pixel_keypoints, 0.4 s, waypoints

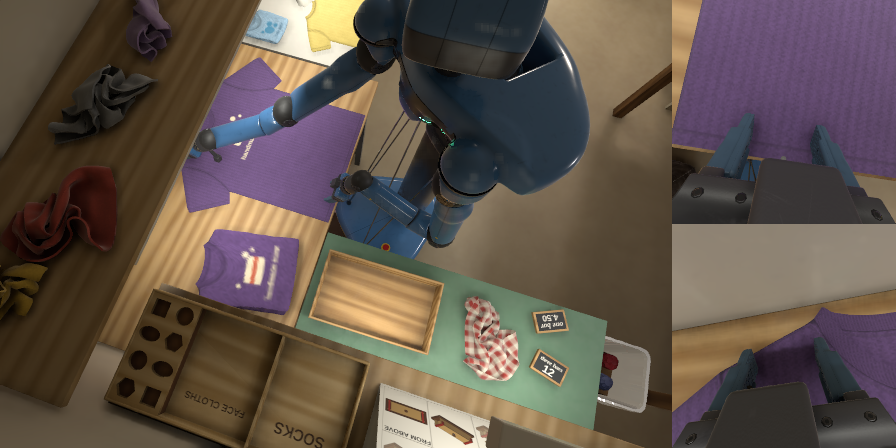R -604 -309 1515, -66 -2 75, 31 -92 25, 65. L -19 -127 1465, -48 9 87, 31 -92 26, 65. Base. Camera 1398, 0 -27 -96

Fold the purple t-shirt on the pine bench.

R363380503348400503356373503 L509442502498436502491465502 B500500500
